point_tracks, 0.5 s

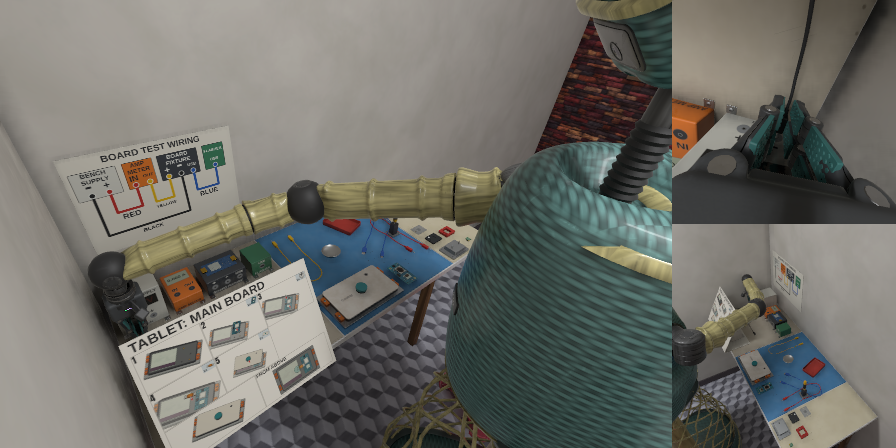R -535 282 937, -10 76 64, -77 34 -53, 11. Base. Camera 853, 4 -81 -59
0: (124.0, 299.7, 0.861)
1: (142.9, 324.5, 0.946)
2: (130.6, 330.3, 0.929)
base: (0.000, 0.000, 0.000)

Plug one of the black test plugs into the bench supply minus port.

0: (123.1, 297.9, 0.866)
1: (140.0, 323.8, 0.948)
2: (132.0, 327.5, 0.937)
